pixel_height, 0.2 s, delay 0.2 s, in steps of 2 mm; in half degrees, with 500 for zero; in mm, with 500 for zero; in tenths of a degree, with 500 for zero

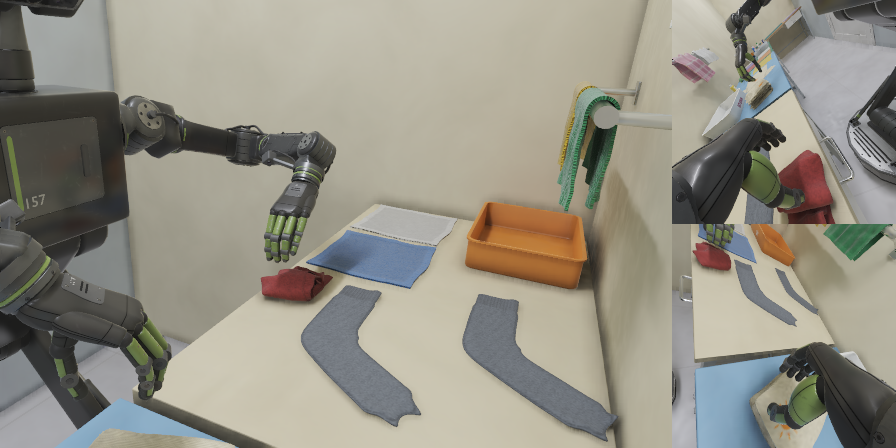R -222 349 431, 1 100 0, 93 -1 37, 48, tips 15 15 124, 21 78 126, 4 78 125, -13 79 121, -27 81 109. L -86 380 890, -4 99 -14, 33 14 93, 75, tips 15 -2 124, 21 -92 125, 4 -92 125, -13 -92 121, -27 -94 108. Base. Camera 1293, 2 34 94, 100 -5 0

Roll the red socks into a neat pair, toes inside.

R112381472500500500501t500500500i500500500m500500500r500500500l500500500 L279248459523500492501i500500500m500500500r500500500l500500500 B500500500
